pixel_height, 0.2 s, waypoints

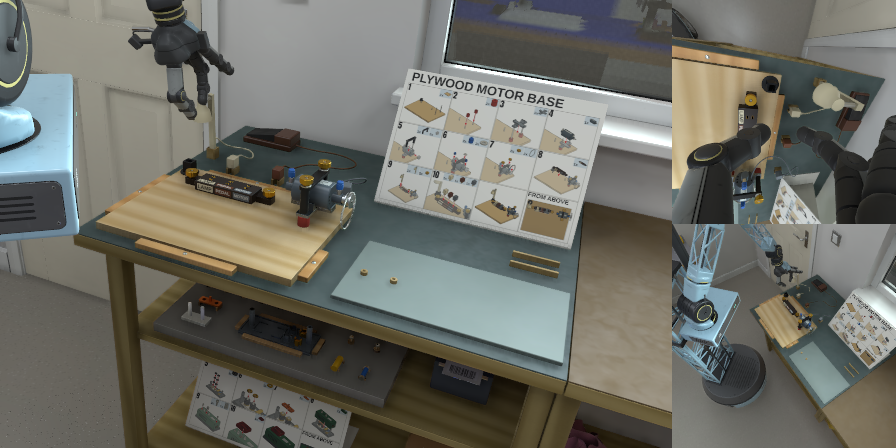R -258 440 1299, 21 96 19, 23 -24 95, 34, tips 0 -30 176, 30 124 157, 0 27 178, -30 123 159. Base. Camera 615, 4 48 88, 100 -8 0

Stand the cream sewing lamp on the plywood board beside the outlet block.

R197095179500470488500t500500500i500500500m500500500r500503498 B500500500
